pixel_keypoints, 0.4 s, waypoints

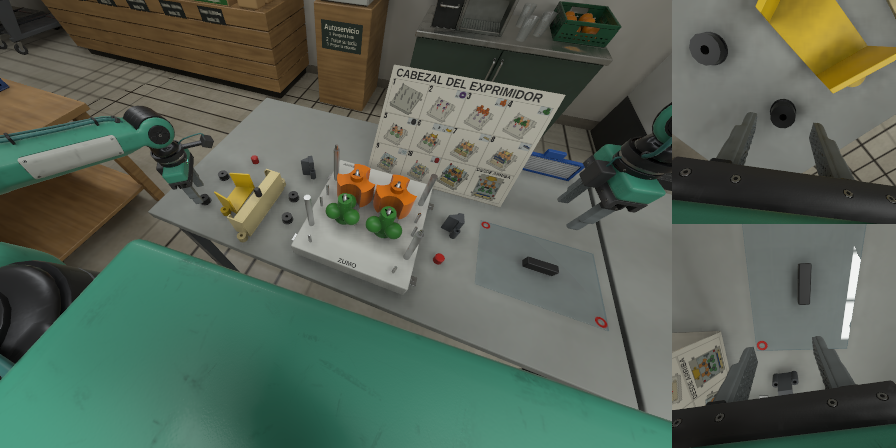R 484 -28 478, 0 55 84, -24 81 -53, 59. L -401 -96 678, 0 54 84, 28 81 -52, 57. Base. Camera 1387, 0 -54 -84

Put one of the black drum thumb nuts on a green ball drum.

R795413500727457500739502500 L346416547369473542366447538 B500500500
